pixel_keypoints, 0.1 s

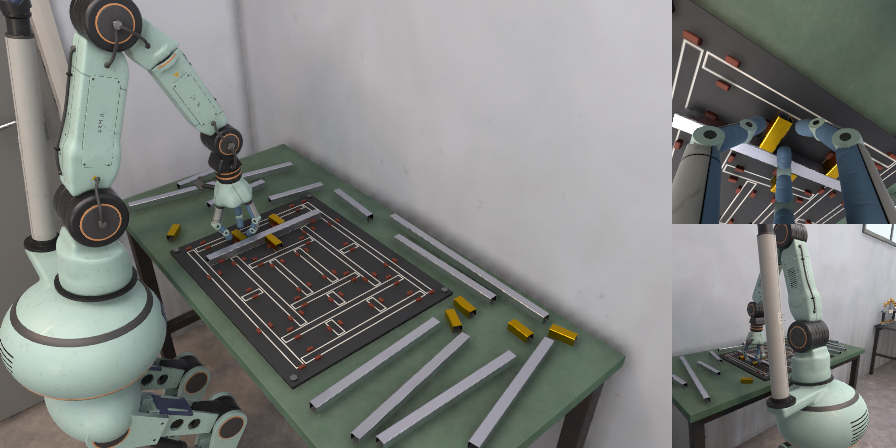R -237 13 1455, 7 81 59, 78 -41 47, 37, tips 0 -32 147, 20 12 147, -21 12 147. Base. Camera 844, -3 -83 -56

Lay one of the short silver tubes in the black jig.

R394434501391504499413487503t500502500i506503500m494503500 B500500500
